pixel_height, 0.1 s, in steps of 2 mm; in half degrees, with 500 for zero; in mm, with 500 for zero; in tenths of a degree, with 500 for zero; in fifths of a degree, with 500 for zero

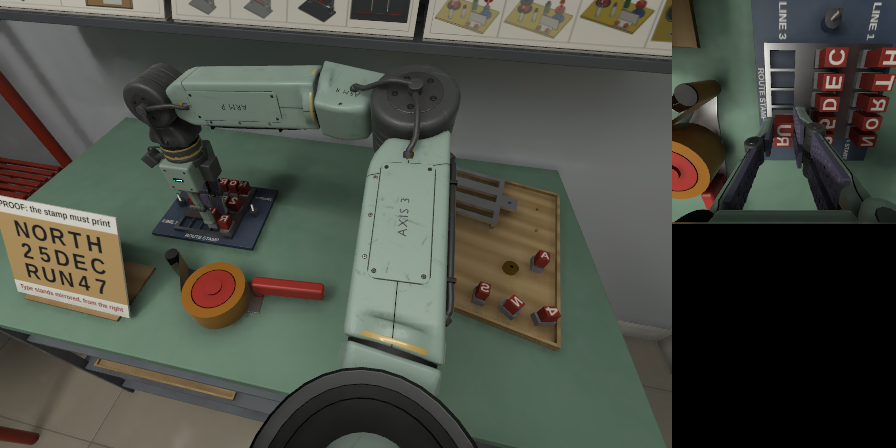R -256 467 434, 0 100 0, 18 0 98, 21. Base. Head 12 49. Camera 1336, 0 76 65, 100 0 0

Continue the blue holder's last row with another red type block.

R211212431500500500494
